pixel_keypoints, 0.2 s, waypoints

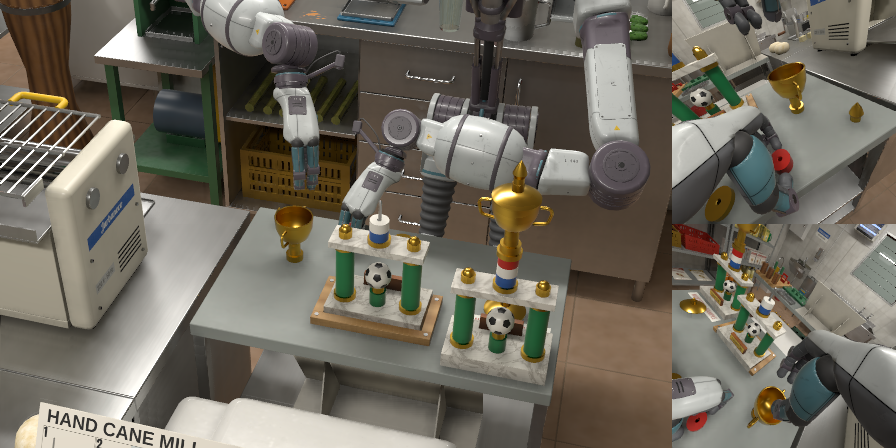R -63 -101 1969, -2 81 59, 7 58 -81, 38, tips 21 28 153, 34 87 155, 9 87 154. L 32 22 2143, -19 74 65, 40 -54 74, 27, tips 24 -26 133, 25 -90 135, 9 -55 93. Base. Camera 1273, 0 -81 -58

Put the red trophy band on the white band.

R467344500467412499468434501t500500500i500500500m500500500 L525451501518506501510523501t500501500i500500500m500500500 B500500500
